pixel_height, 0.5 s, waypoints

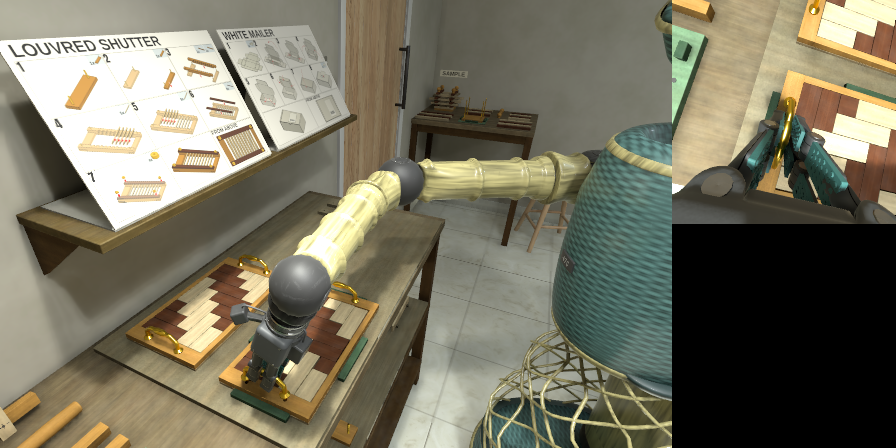R -121 557 489, -31 94 16, 45 0 89, 12. Camera 634, 0 47 88, 100 0 0

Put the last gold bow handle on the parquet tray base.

R265375068500500500488
